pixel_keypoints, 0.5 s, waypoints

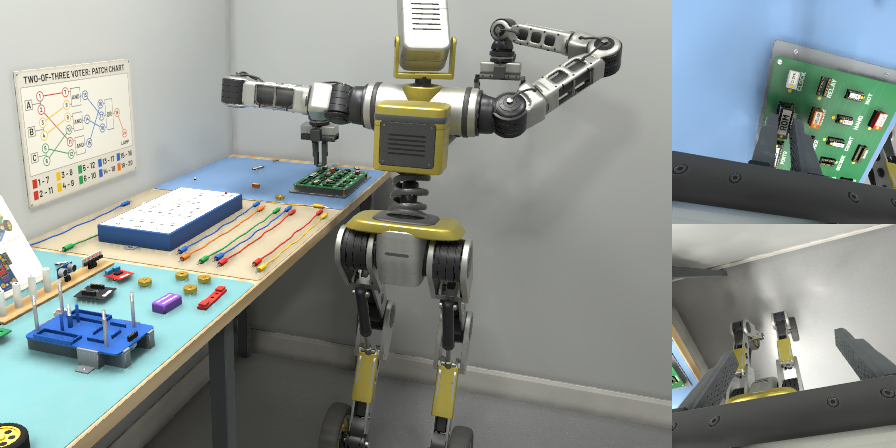R 466 -343 1998, -1 95 30, 95 10 -29, 110. L -49 -198 2196, 1 92 38, 95 11 -30, 15. Base. Camera 536, 2 -95 -30

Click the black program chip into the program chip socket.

R663258500 L483355501487410502480410500 B500500500
